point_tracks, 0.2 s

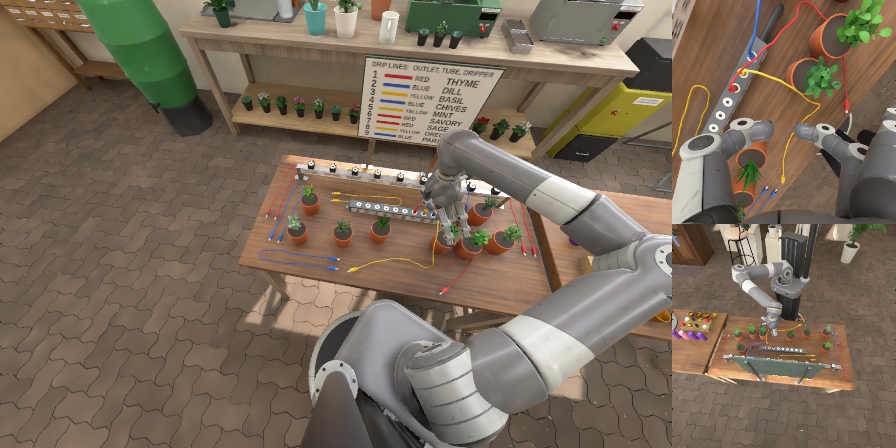R 344 -36 785, 15 56 82, 35 74 -57, 24, tips 0 -25 158, 30 125 157, 0 23 160, -30 125 157. Base. Head 35 61. Camera 857, 0 -49 -87
0: (441.4, 189.5, 0.687)
1: (429.6, 208.3, 0.798)
2: (437.0, 217.3, 0.773)
3: (0.000, -0.025, 0.158)
4: (0.030, 0.125, 0.157)
5: (0.000, 0.023, 0.160)
6: (-0.030, 0.125, 0.157)
base: (0.000, 0.000, 0.000)
head: (0.612, 1.061)

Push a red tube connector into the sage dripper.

0: (450.1, 194.7, 0.678)
1: (433.0, 215.1, 0.785)
2: (441.4, 224.0, 0.760)
4: (0.030, 0.124, 0.157)
6: (-0.030, 0.124, 0.157)
